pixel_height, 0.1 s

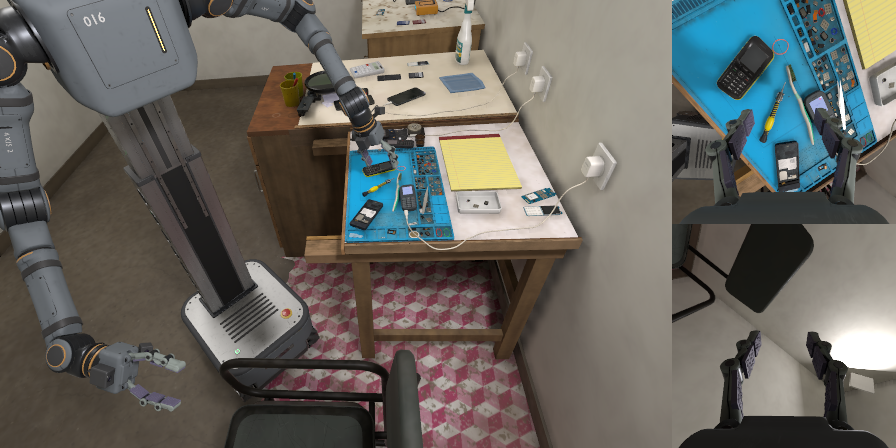R -369 679 298, 96 7 -29, 24 -75 61, 62. L 69 721 981, 31 95 9, 83 -22 -52, 80. Camera 817, -7 70 71, 100 10 0

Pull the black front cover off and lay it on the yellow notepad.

R171384138 L381160087511521495500
